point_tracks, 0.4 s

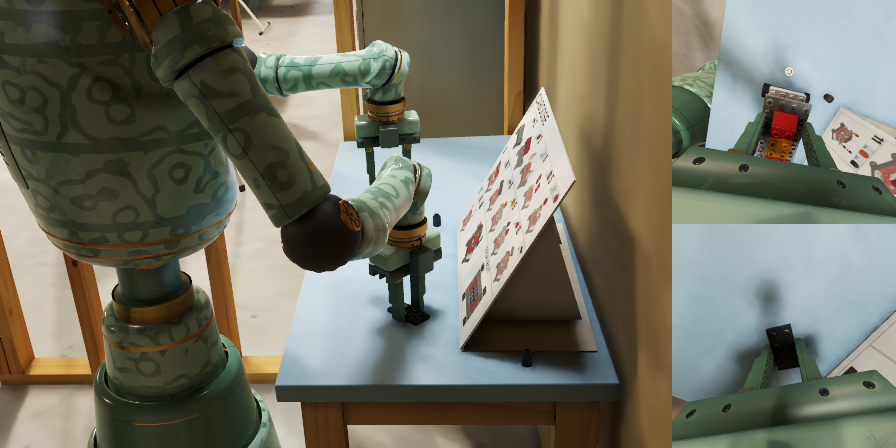R 112 131 1325, 8 90 42, 76 -33 56, 31. L 97 -80 1538, 7 90 43, 100 -9 1, 51. Base. Camera 1440, -8 -90 -42
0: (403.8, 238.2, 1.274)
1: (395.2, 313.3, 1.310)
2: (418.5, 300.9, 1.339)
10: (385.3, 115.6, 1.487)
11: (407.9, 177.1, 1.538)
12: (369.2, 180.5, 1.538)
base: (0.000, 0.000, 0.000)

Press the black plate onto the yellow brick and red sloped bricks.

0: (403.0, 226.2, 1.269)
1: (396.7, 300.7, 1.308)
2: (415.6, 290.9, 1.331)
10: (384.7, 104.7, 1.479)
11: (407.3, 167.0, 1.530)
12: (368.3, 170.3, 1.530)
